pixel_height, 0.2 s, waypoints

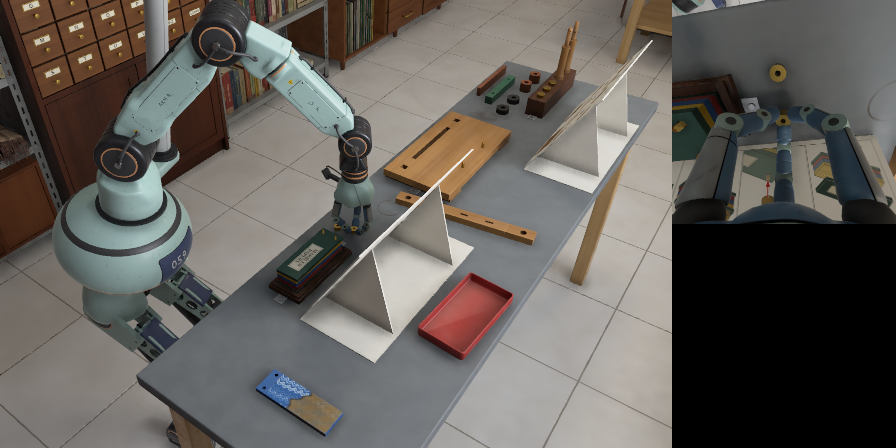R 36 973 1148, 0 100 0, 96 0 28, 12, tips 0 -14 146, 12 7 146, -13 7 146. Base. Camera 1004, -1 64 77, 100 1 0

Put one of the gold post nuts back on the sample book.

R353214070500497500488t500508496i488494493m511494493 B500500500
